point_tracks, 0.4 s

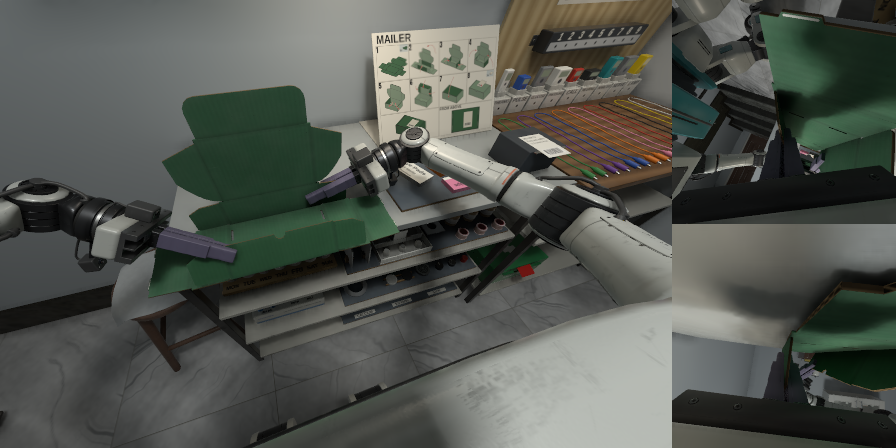R -57 -64 543, -90 43 7, 30 72 -63, 3. L -196 54 431, 88 31 36, -26 -32 91, 3. Base. Head -18 49. Camera 408, 0 -65 -76
0: (357.3, 172.0, 0.535)
1: (309.2, 192.2, 0.550)
2: (311.5, 198.4, 0.536)
10: (152.2, 233.1, 0.388)
11: (229.0, 249.6, 0.442)
12: (227.1, 255.0, 0.421)
base: (0.000, 0.000, 0.000)
head: (-0.313, 0.857)

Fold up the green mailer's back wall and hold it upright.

0: (357.4, 172.3, 0.535)
1: (309.5, 192.7, 0.551)
2: (311.5, 198.4, 0.538)
10: (140.6, 258.4, 0.344)
11: (227.8, 253.2, 0.426)
12: (228.1, 274.2, 0.399)
